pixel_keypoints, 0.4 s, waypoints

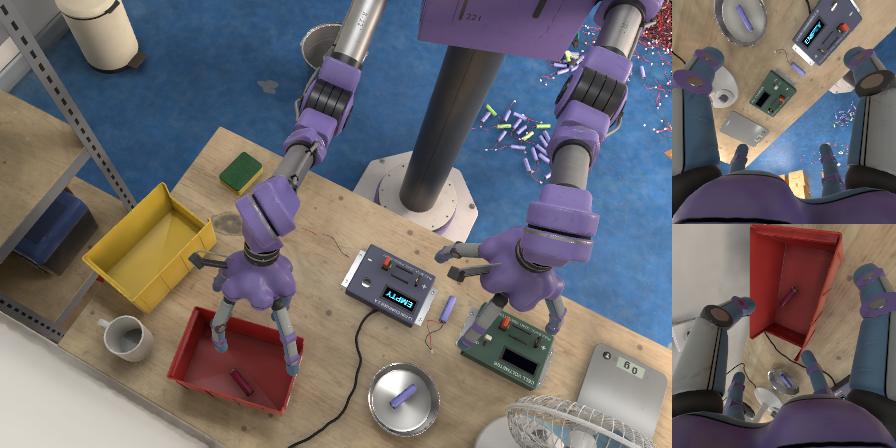R -156 190 1071, -17 76 62, 73 -33 60, 104, tips 0 -68 187, 119 0 175, 0 56 185, -119 0 175. L 278 117 988, -5 40 91, -82 -54 19, 195, tips 0 110 179, 110 0 179, 0 -110 179, -110 0 179. Camera 1261, 5 -40 -91

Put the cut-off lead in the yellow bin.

R422582500367688473461614524t500458492i525500484m500553494r474500483 L682565500
